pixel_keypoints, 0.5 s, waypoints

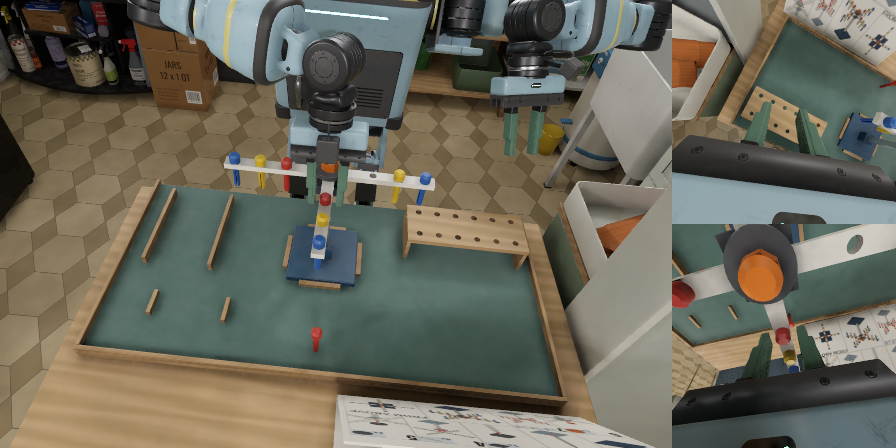R -16 -45 731, -7 84 54, 100 9 -2, 33. L 327 -134 809, 3 95 32, -98 9 -18, 33. Base. Camera 1630, 7 -66 -75

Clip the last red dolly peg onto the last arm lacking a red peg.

R490314478469424480502428480 L690279500 B500500500
